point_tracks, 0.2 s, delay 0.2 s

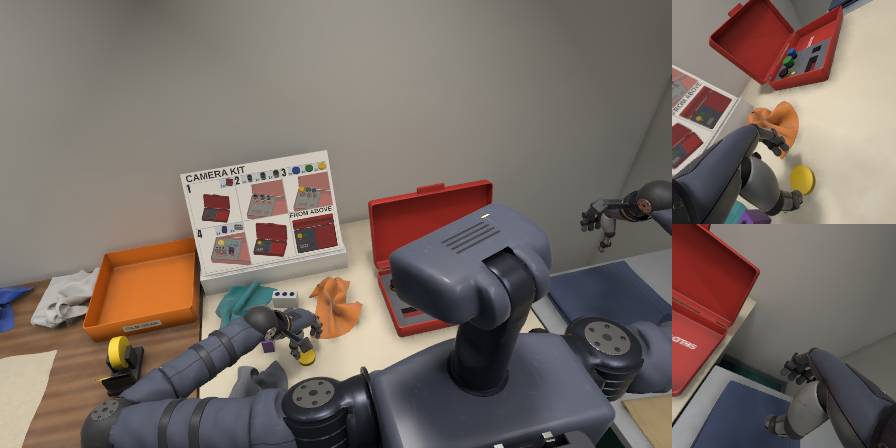R 638 31 1064, 7 76 64, -3 -64 76, 60, tips 15 10 124, 21 84 125, 4 84 125, -13 85 122, -27 86 109. L -74 299 1079, 7 76 65, -55 57 -61, 58, tips 15 -10 124, 24 -83 125, 7 -84 125, -10 -41 66, -22 -39 60. Base. Camera 977, -7 -76 -64
0: (610.1, 196.7, 0.987)
1: (601.7, 246.7, 1.033)
2: (585.8, 225.2, 1.094)
3: (0.015, 0.010, 0.124)
4: (0.021, 0.084, 0.125)
5: (0.004, 0.084, 0.125)
6: (-0.013, 0.085, 0.122)
7: (-0.027, 0.086, 0.109)
10: (299.3, 312.7, 1.001)
11: (295.9, 354.5, 1.055)
12: (314.4, 331.3, 1.103)
13: (0.015, -0.010, 0.124)
14: (0.024, -0.083, 0.125)
15: (0.007, -0.084, 0.125)
16: (-0.010, -0.041, 0.066)
17: (-0.022, -0.039, 0.060)
base: (0.000, 0.000, 0.000)

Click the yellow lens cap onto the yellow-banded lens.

0: (610.1, 196.7, 0.987)
1: (601.8, 246.8, 1.034)
2: (585.8, 225.2, 1.095)
10: (297.8, 316.6, 1.003)
11: (294.5, 358.3, 1.057)
12: (313.0, 334.8, 1.105)
15: (0.007, -0.083, 0.125)
16: (-0.010, -0.040, 0.066)
17: (-0.021, -0.039, 0.060)
